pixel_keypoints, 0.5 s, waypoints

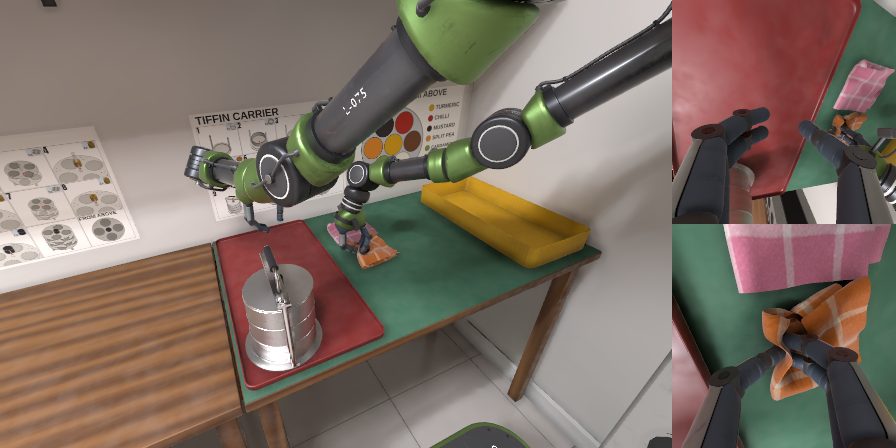R 66 78 956, 23 79 56, 89 -41 22, 0, tips 0 -6 143, 12 7 144, -12 9 145. L -180 -7 879, 32 75 58, 78 -56 30, 32, tips 0 25 145, 12 -24 147, -12 -24 146. Base. Camera 570, -4 -86 -50

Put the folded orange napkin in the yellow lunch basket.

R513480490t500515492i500488495m500487494 L415442500444486501426503499t500501500i500500500m500499500
